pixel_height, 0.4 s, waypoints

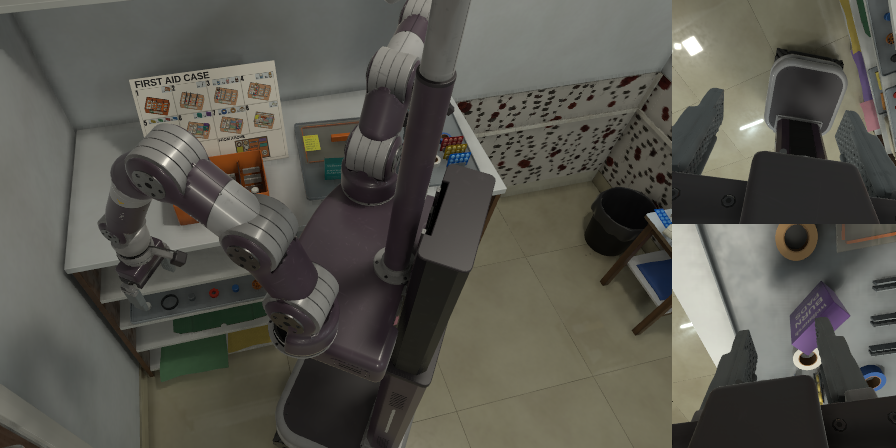R 246 1042 1104, -2 100 0, -18 0 98, 50. L -373 955 554, 0 100 0, 36 0 93, 94. Base. Camera 1168, 2 80 61, 100 -2 0

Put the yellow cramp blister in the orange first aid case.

R460139113500501499500 L154284212 B500500500
